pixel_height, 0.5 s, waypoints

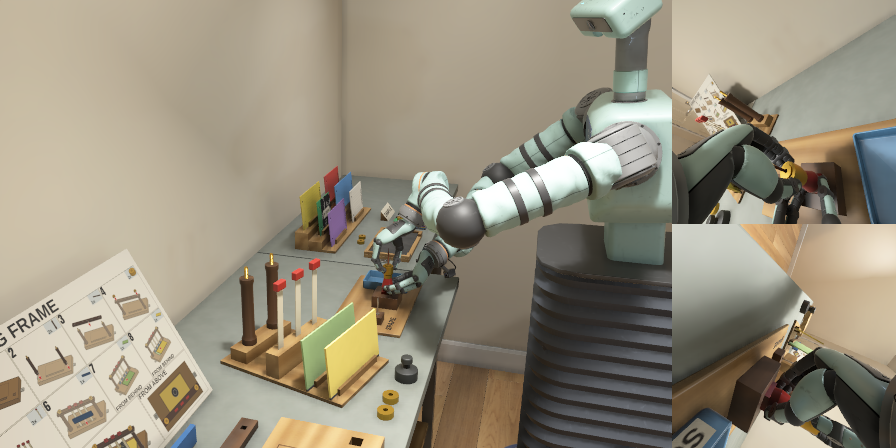R 128 646 1386, -88 46 9, -11 -1 -99, 19, tips 10 20 106, 16 51 105, 3 52 107. L 118 594 1391, 0 100 1, 92 0 40, 16, tips 10 -23 104, 17 -52 105, 5 -52 105. Base. Camera 695, 0 33 94, 100 0 0

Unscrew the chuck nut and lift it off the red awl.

R390288046500500499485t502524493i501488496m501487494 L386265102500555501504t500503499i500498500m500498499 B500500500
